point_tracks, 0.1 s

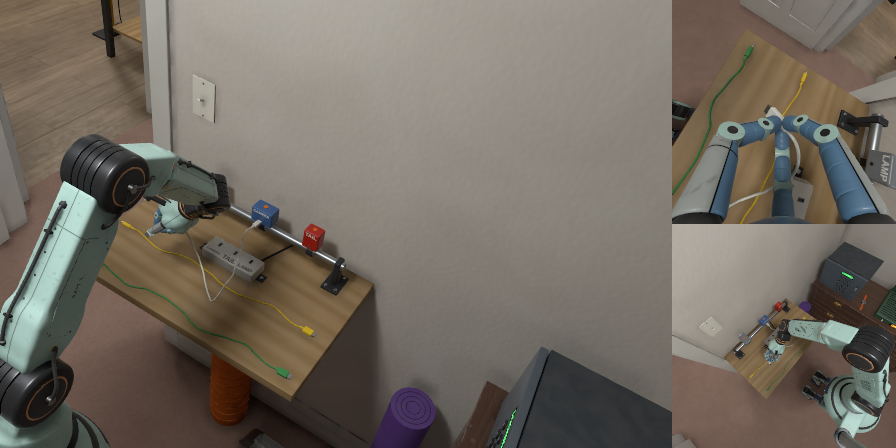R -434 4 1422, -66 27 70, 51 -52 68, 4, tips 0 -12 145, 7 2 147, -10 3 147. Base. Camera 1150, 16 -72 -67
0: (181.9, 210.7, 1.338)
1: (155.1, 227.1, 1.414)
2: (162.1, 222.1, 1.430)
3: (0.000, -0.012, 0.145)
4: (0.007, 0.002, 0.147)
5: (-0.010, 0.003, 0.147)
base: (0.000, 0.000, 0.000)

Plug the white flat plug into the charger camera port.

0: (185.4, 206.1, 1.333)
1: (159.8, 223.7, 1.411)
2: (163.7, 217.5, 1.423)
3: (0.000, -0.007, 0.143)
4: (-0.005, -0.003, 0.140)
5: (0.002, -0.001, 0.141)
